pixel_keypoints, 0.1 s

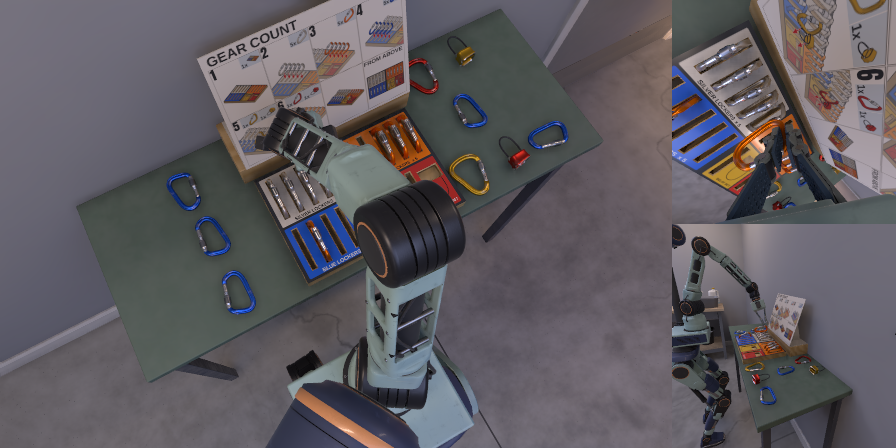R -21 -157 1104, 18 -6 98, -28 -96 -1, 8. Base. Camera 1143, 0 -32 -95

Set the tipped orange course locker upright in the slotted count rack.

R483371531509371519505358518 B500500500
